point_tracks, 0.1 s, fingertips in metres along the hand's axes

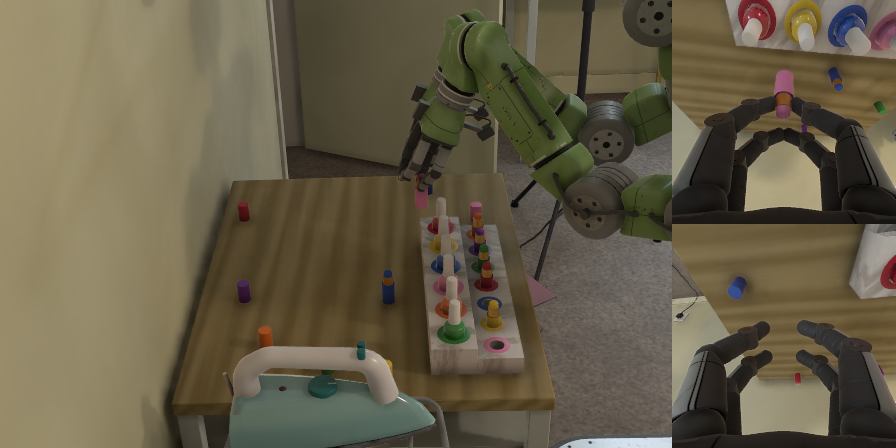R 157 -133 1794, -30 79 54, -12 53 -84, 27, tips 18 -22 147, 18 22 147, -18 21 146, -18 -22 147. L 131 -79 1606, -38 79 48, 2 52 -85, 10, tips 18 12 146, 18 -14 146, -18 -5 143, -18 6 143. Base. Camera 946, -5 -85 -52
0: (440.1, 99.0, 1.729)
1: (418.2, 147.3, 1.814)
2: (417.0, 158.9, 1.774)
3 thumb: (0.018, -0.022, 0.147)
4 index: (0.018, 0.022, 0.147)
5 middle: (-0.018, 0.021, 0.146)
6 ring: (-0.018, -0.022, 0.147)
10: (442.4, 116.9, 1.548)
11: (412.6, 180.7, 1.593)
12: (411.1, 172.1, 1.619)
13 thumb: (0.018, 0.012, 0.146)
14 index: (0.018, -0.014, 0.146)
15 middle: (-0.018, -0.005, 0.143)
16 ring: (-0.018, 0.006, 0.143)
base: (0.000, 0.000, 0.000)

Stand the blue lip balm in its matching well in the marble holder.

0: (434.3, 111.9, 1.692)
1: (410.7, 161.7, 1.773)
2: (411.6, 173.8, 1.732)
6 ring: (-0.018, -0.021, 0.146)
10: (452.2, 121.8, 1.499)
11: (421.8, 187.5, 1.543)
12: (419.7, 181.8, 1.561)
13 thumb: (0.018, -0.004, 0.138)
14 index: (0.018, 0.010, 0.134)
15 middle: (-0.018, 0.010, 0.135)
16 ring: (-0.018, -0.009, 0.135)
